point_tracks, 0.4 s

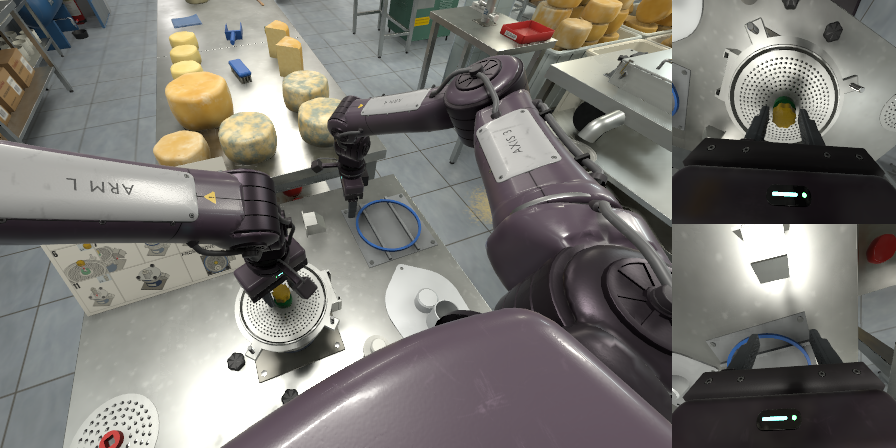R 38 -60 839, 0 61 79, -14 -78 61, 72. L -106 131 560, 0 61 79, -75 53 -41, 42. Base. Camera 708, 0 -61 -79
0: (350.0, 170.8, 0.744)
1: (351.1, 214.3, 0.811)
2: (345.6, 190.8, 0.867)
10: (268.8, 259.3, 0.465)
11: (266.6, 301.3, 0.547)
12: (292.9, 281.4, 0.572)
base: (0.000, 0.000, 0.000)

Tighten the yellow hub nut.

0: (350.0, 170.9, 0.744)
1: (351.2, 214.4, 0.811)
2: (345.7, 190.8, 0.866)
10: (269.4, 258.9, 0.464)
11: (269.0, 303.2, 0.544)
12: (291.3, 279.1, 0.575)
